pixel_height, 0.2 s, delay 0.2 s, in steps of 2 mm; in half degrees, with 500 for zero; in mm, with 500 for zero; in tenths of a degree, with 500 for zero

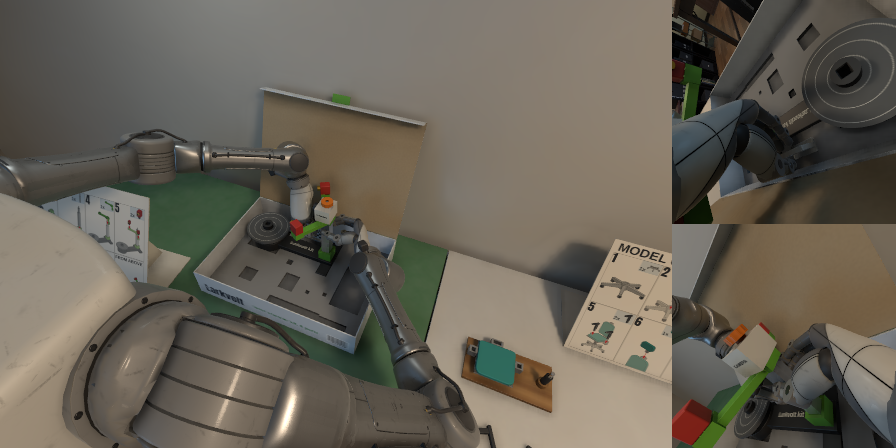R -10 707 675, -88 24 41, 42 -1 91, 18, tips 16 34 133, 25 68 135, 7 68 135, -11 47 60. L -57 778 757, 39 88 27, 9 -33 94, 21, tips 15 -32 135, 26 -69 135, 6 -69 135, -11 -43 72. Base. Camera 1678, 1 72 70, 100 -2 0

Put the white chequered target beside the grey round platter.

R327227486500500500485t491530487i498487496m499486494r500500500 L312227442500500500491t501494500i500505500m500505500r500500500 B500500500
